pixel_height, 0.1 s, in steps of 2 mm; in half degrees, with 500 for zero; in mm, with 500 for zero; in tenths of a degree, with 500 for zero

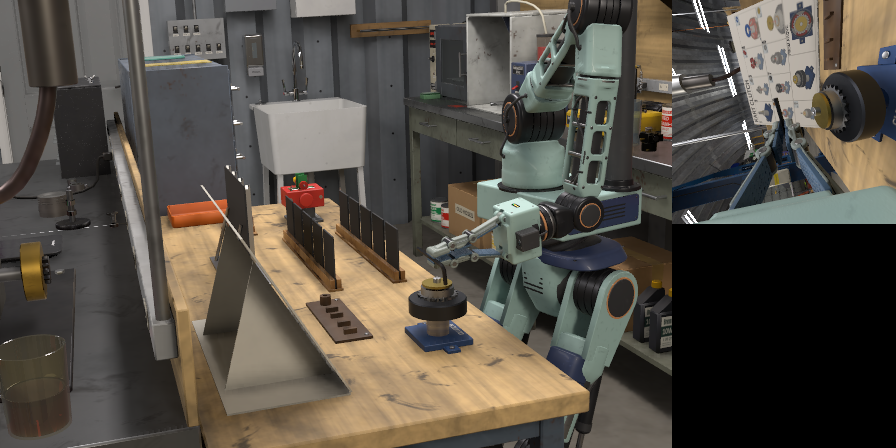R 155 420 1416, -92 14 -36, 9 98 16, 6. Base. Camera 1419, -1 24 97, 100 5 0

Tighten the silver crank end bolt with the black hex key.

R437247499486511507494 B500500500
